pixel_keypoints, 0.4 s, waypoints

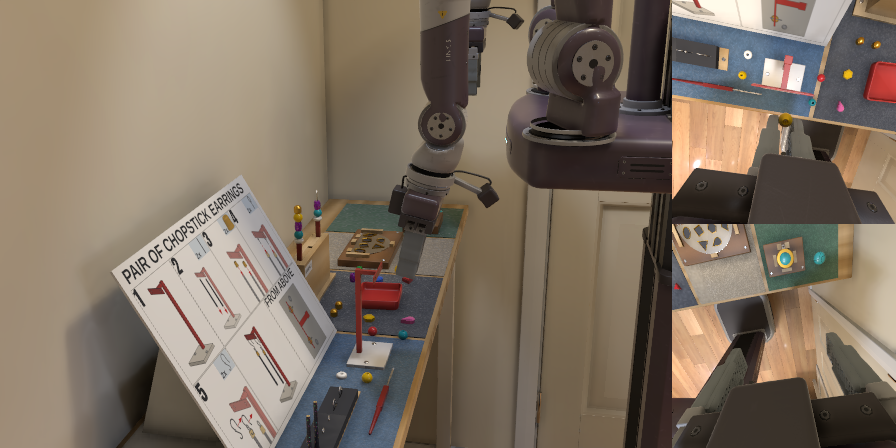R 284 -290 1685, 3 95 32, 23 -32 92, 94. L 107 62 1191, -19 92 35, 24 -31 92, 14. Base. Camera 1389, -2 -95 -31

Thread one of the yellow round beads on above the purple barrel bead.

R635205500631299500636286500 L570372526553481520552486531 B500500500
